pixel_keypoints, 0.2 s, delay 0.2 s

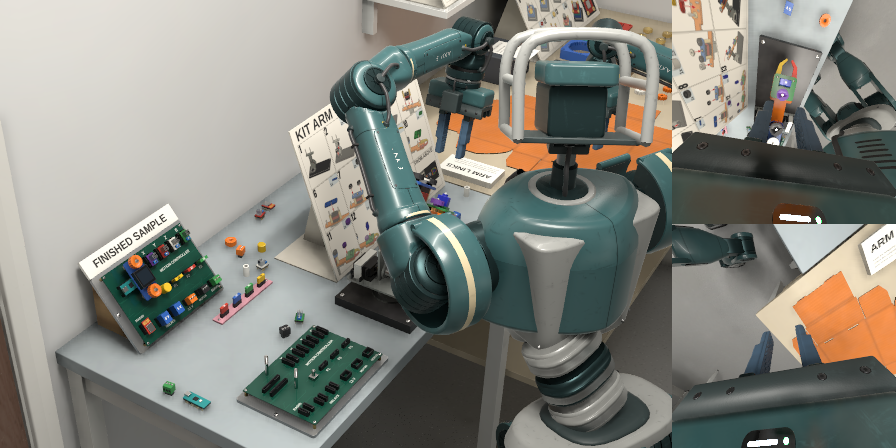R 496 -167 2016, 0 84 54, -54 -46 71, 32. L 210 -138 1893, -14 92 36, 84 31 -45, 31. Base. Camera 1935, 0 -84 -54

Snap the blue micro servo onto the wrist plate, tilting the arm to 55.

R760288500 L627267491627368491602357491 B500500500
